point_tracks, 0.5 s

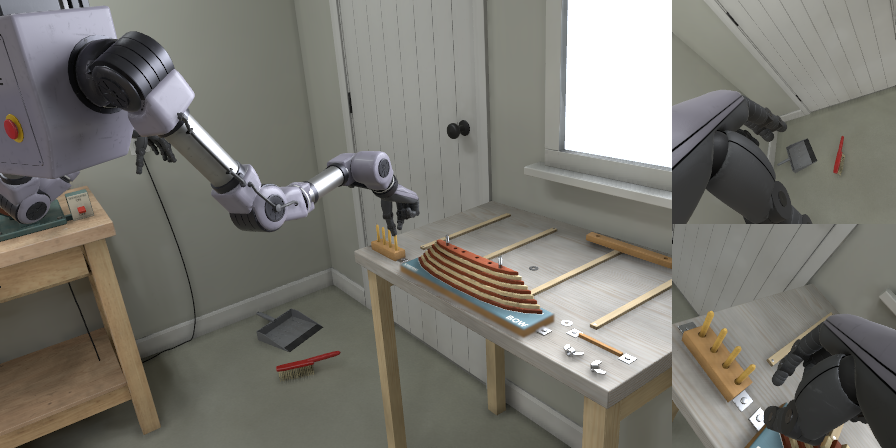R 160 10 1459, 13 93 36, 62 -36 70, 11, tips 15 29 124, 22 65 125, 5 44 74, -11 40 66, -27 38 60. L -527 -175 1650, 13 92 37, -56 37 -74, 96, tips 15 12 123, 26 -105 124, 5 -106 125, -16 -106 122, -39 -100 104. Base. Camera 661, -13 -92 -36
0: (393.0, 182.9, 1.416)
1: (393.9, 229.2, 1.448)
2: (400.3, 224.9, 1.470)
3: (0.015, 0.029, 0.124)
4: (0.022, 0.065, 0.125)
5: (0.005, 0.044, 0.074)
6: (-0.011, 0.040, 0.066)
7: (-0.027, 0.038, 0.060)
10: (144.3, 122.7, 1.606)
11: (138.4, 169.2, 1.607)
12: (170.2, 157.5, 1.693)
13: (0.015, 0.012, 0.123)
14: (0.026, -0.105, 0.124)
15: (0.005, -0.106, 0.125)
16: (-0.016, -0.106, 0.122)
17: (-0.039, -0.100, 0.104)
base: (0.000, 0.000, 0.000)

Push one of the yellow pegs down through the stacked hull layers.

0: (393.0, 182.9, 1.416)
1: (393.8, 229.2, 1.448)
2: (400.3, 225.0, 1.470)
5: (0.005, 0.043, 0.074)
6: (-0.011, 0.040, 0.065)
7: (-0.027, 0.037, 0.060)
10: (144.4, 122.7, 1.606)
11: (138.4, 169.3, 1.607)
12: (170.2, 157.5, 1.693)
17: (-0.040, -0.100, 0.104)
base: (0.069, 0.084, -0.096)
